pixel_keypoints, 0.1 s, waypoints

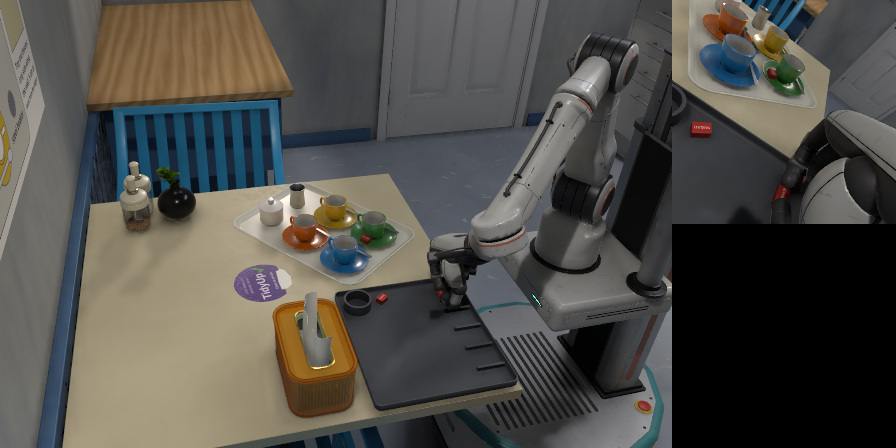R 227 153 1363, -4 83 56, -21 -55 81, 5, tips 24 47 154, 26 84 156, 9 61 101, -14 57 90, -30 56 81. Base. Camera 1655, 3 -82 -57

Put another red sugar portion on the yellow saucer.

R603513499598585502595578498t501506498i501496499m500500496r500500495l501501497 B500500500
